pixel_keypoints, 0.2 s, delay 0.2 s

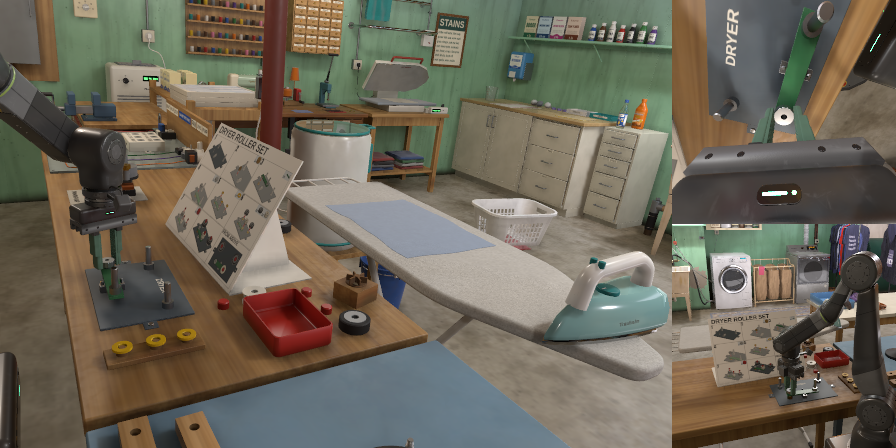R -455 72 1040, -9 94 34, -64 21 -74, 26. Base. Camera 501, 9 -94 -34

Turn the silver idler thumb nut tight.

R268467501277553484267552517 B500500500
